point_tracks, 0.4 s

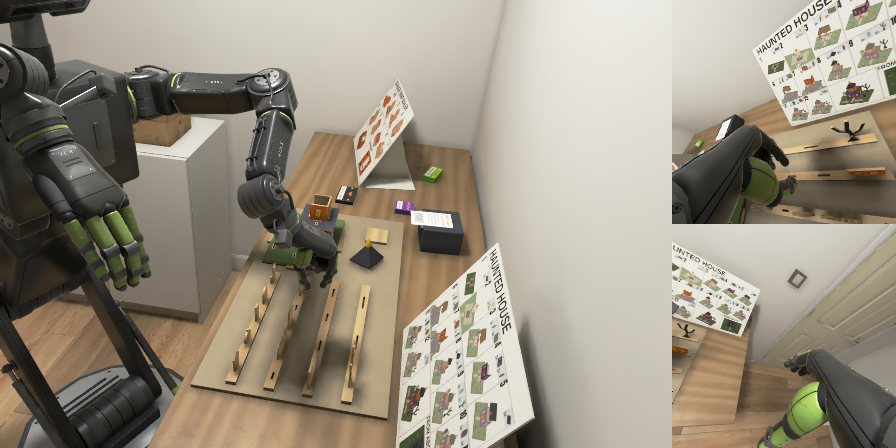R -278 35 637, -7 85 52, 83 34 -45, 96, tips 15 -12 123, 21 106 124, 4 106 125, -13 107 122, -28 104 102. L -40 117 1027, -7 85 52, -95 9 -28, 8, tips 15 -31 124, 15 -63 126, 7 -44 75, -10 -40 66, -21 -39 60. Base. Camera 806, 7 -85 -52
0: (89.7, 162.1, 0.575)
1: (78.1, 235.3, 0.663)
2: (138.3, 269.9, 0.611)
3: (0.015, -0.012, 0.123)
4: (0.021, 0.106, 0.124)
5: (0.004, 0.106, 0.125)
6: (-0.013, 0.107, 0.122)
7: (-0.028, 0.104, 0.102)
10: (317.8, 230.7, 0.965)
11: (307.7, 283.2, 1.024)
12: (321.3, 281.4, 1.031)
13: (0.015, -0.031, 0.124)
14: (0.015, -0.063, 0.126)
15: (0.007, -0.044, 0.075)
16: (-0.010, -0.040, 0.066)
17: (-0.021, -0.039, 0.060)
base: (0.000, 0.000, 0.000)

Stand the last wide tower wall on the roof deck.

0: (89.0, 162.5, 0.575)
1: (77.5, 235.7, 0.663)
2: (137.7, 270.3, 0.611)
10: (315.7, 276.3, 0.918)
11: (305.3, 327.5, 0.979)
12: (319.9, 328.1, 0.980)
13: (0.015, -0.030, 0.124)
